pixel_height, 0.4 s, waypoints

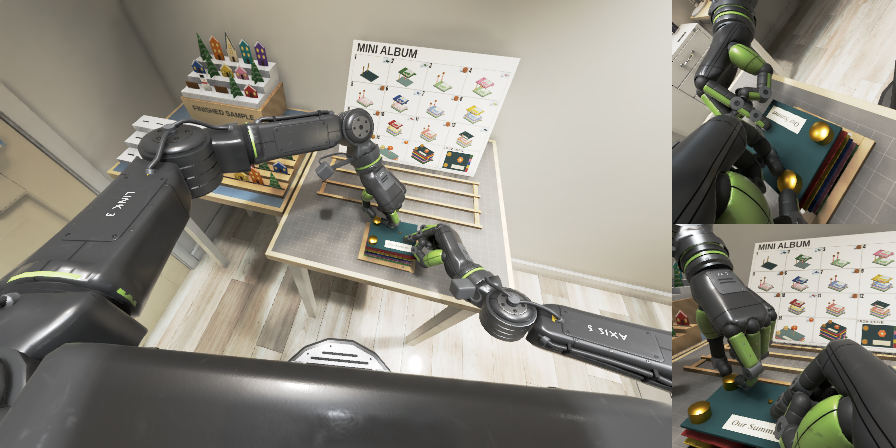R 162 484 273, -62 66 44, 25 -37 90, 0, tips 21 44 80, 17 50 125, 6 44 74, -10 40 66, -22 39 60. L 100 490 335, 0 100 1, -74 0 67, 5, tips 20 -34 106, 17 -64 108, 7 -43 64, -9 -41 57, -21 -41 52. Base. Head 5 57. Camera 547, 0 84 55, 100 0 0

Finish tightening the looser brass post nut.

R408240061499500500500t500500500i499505501m500500500r500500500l500500500 L377220055500550501495t500486492i503516490m500498498r499498499l500500500 B500500500
